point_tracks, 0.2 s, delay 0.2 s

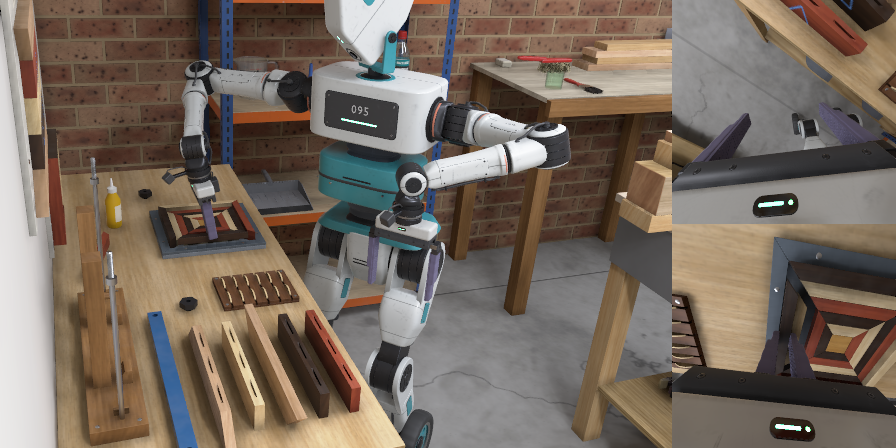R -348 24 2070, 11 88 47, -34 -41 84, 19. L 144 140 1676, -6 91 42, -88 -24 40, 128. Base. Camera 957, 6 -91 -42
0: (202.4, 193.1, 2.013)
1: (212.0, 234.4, 2.054)
2: (209.2, 228.6, 2.086)
10: (403.9, 237.2, 1.626)
11: (369.3, 275.9, 1.706)
12: (429.3, 294.1, 1.646)
base: (0.000, 0.000, 0.000)

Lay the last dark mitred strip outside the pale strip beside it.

0: (201.1, 191.1, 2.029)
1: (210.0, 230.7, 2.078)
2: (208.6, 227.7, 2.094)
10: (404.0, 237.2, 1.626)
11: (369.4, 275.9, 1.706)
12: (429.3, 294.0, 1.646)
